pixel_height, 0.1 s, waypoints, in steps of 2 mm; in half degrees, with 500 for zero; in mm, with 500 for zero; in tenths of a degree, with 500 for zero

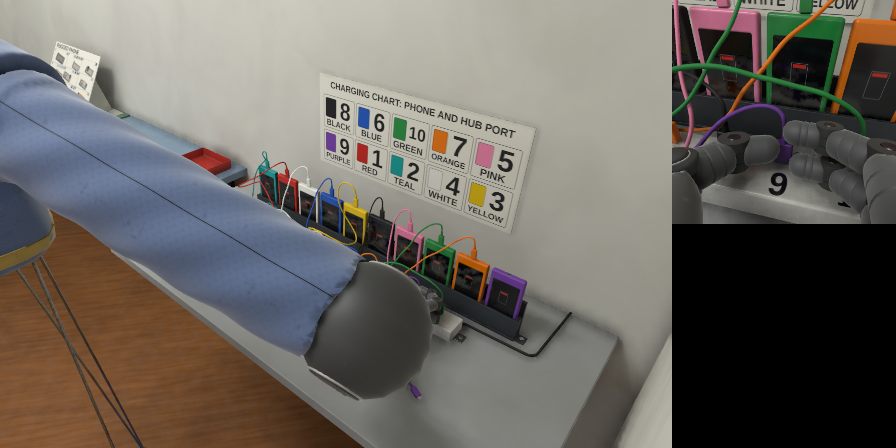R 196 755 873, 50 28 82, 85 0 -52, 5, tips 0 -16 159, 15 9 161, -15 15 161. Base. Camera 1661, 0 54 84, 100 -1 0

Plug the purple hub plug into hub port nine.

R417293452500500499516t500493500i500513499m500504500 B500500500
